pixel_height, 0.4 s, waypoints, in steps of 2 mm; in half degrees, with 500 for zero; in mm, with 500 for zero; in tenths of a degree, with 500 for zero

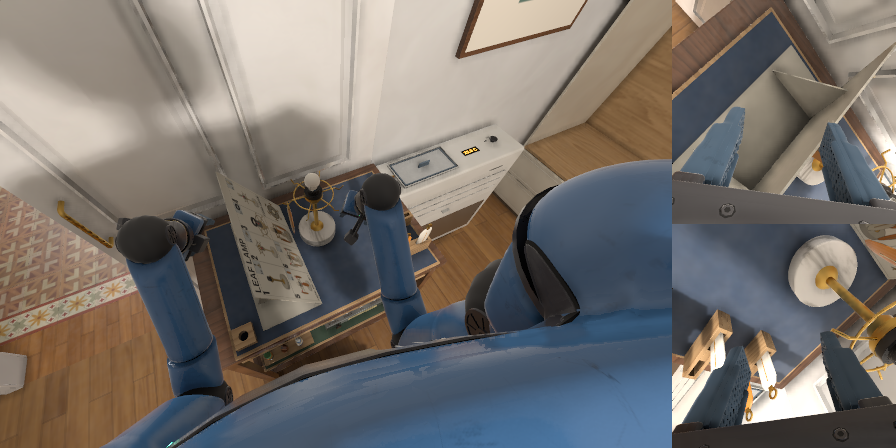R 53 618 424, -15 91 38, -95 -24 21, 60. L -322 558 329, -13 84 53, 43 -44 79, 64. Base. Camera 1757, 0 84 54, 100 0 0

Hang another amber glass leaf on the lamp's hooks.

R390224552505457480500 L199234600500500500500 B500500500
